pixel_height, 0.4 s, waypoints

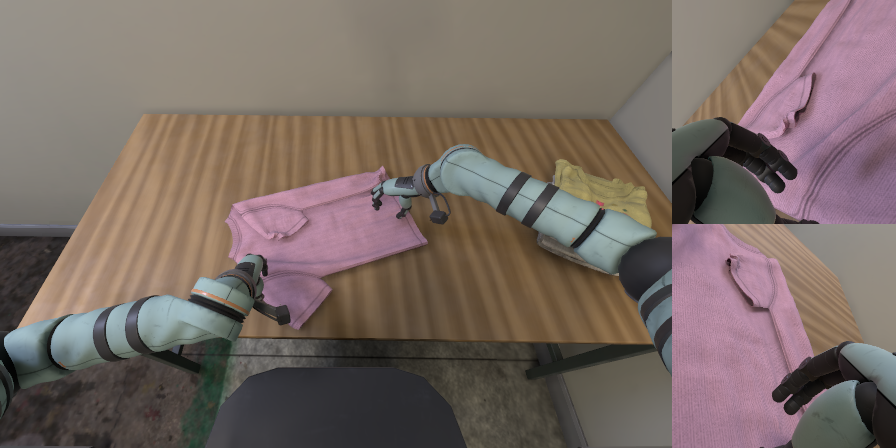R 121 551 409, -5 100 3, -88 -5 47, 39, tips 13 13 105, 18 65 105, 3 65 105. L -143 551 230, 0 100 5, 7 5 -100, 34, tips 13 -16 105, 18 -63 105, 3 -63 105. Base. Head 0 52. Camera 616, 0 83 56, 100 0 0

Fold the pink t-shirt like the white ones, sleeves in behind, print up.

R389209065500500500499t500499500i500500500m500501500 L261283065500500501500t500500500i500500500m500500500 B462437500 E499500
